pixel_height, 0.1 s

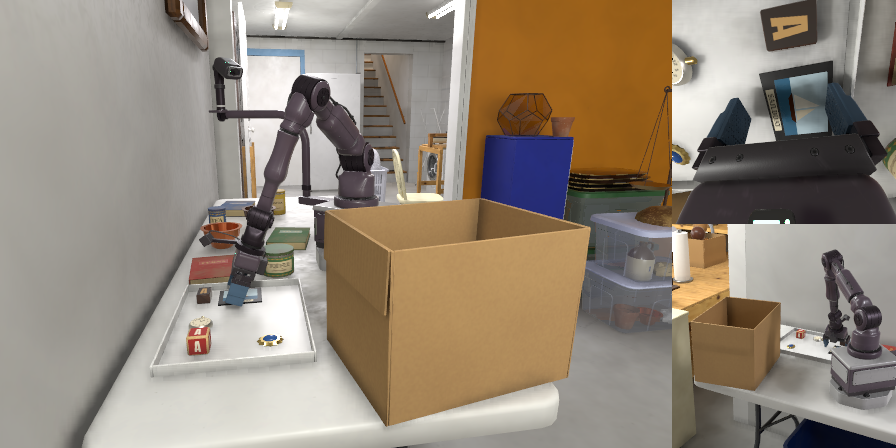R -236 394 927, -35 94 -7, -20 0 98, 94. Camera 424, 0 24 97, 100 0 0

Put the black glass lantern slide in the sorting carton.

R235292025
